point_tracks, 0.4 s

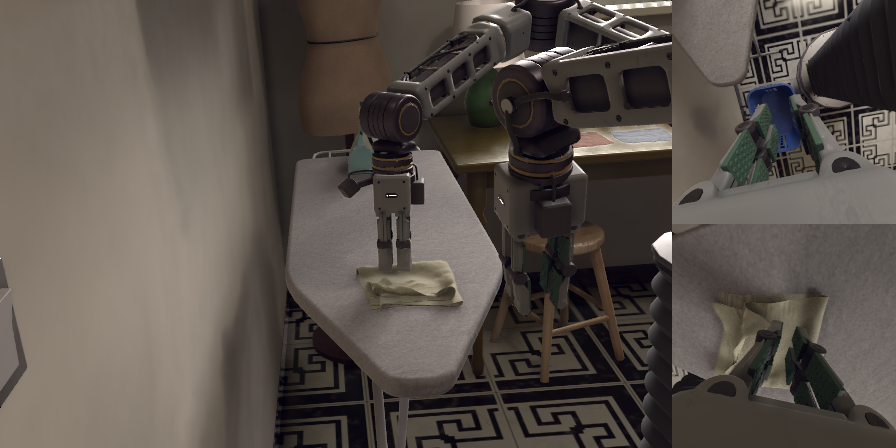R 96 54 1259, 5 95 32, 12 -32 94, 16. L 224 69 869, 10 85 51, 98 -16 7, 28. Camera 1415, -7 -94 -34
0: (392.0, 185.4, 1.220)
1: (393.4, 260.7, 1.242)
2: (394.5, 252.5, 1.276)
10: (538.2, 191.1, 0.807)
11: (555.4, 281.2, 0.871)
12: (514.0, 288.3, 0.867)

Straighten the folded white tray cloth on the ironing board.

0: (393.2, 198.2, 1.236)
1: (395.2, 272.7, 1.255)
2: (396.6, 264.8, 1.289)
10: (537.5, 192.3, 0.806)
11: (554.8, 282.3, 0.870)
12: (513.4, 289.5, 0.866)
